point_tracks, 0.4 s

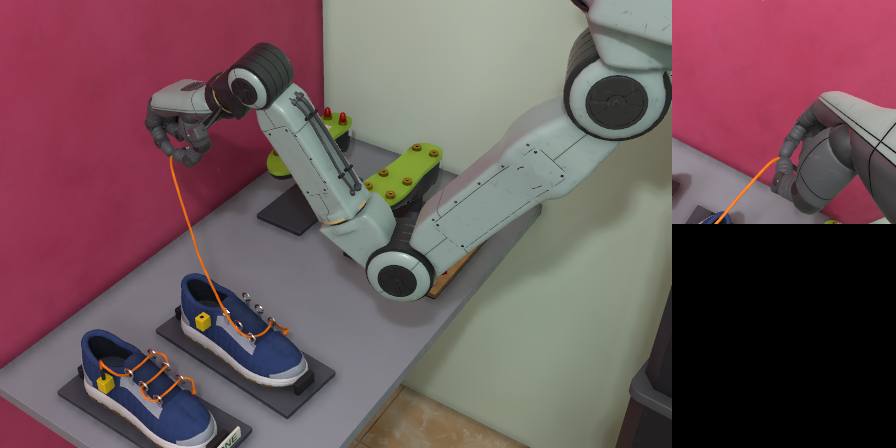R -252 -106 1327, -20 67 72, -75 -58 32, 0, tips 22 46 129, 25 63 131, 8 53 82, -13 50 73. Base. Camera 1928, -1 -79 -61
0: (179.2, 95.3, 1.241)
1: (178.0, 158.4, 1.324)
2: (169.2, 151.3, 1.330)
3: (0.022, 0.046, 0.129)
4: (0.025, 0.063, 0.131)
5: (0.008, 0.053, 0.082)
6: (-0.013, 0.050, 0.073)
base: (0.000, 0.000, 0.000)

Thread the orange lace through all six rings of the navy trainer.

0: (189.8, 157.9, 1.262)
1: (187.8, 216.0, 1.345)
2: (179.3, 208.6, 1.352)
3: (0.023, 0.051, 0.127)
4: (0.026, 0.059, 0.129)
5: (0.008, 0.053, 0.079)
6: (-0.013, 0.051, 0.071)
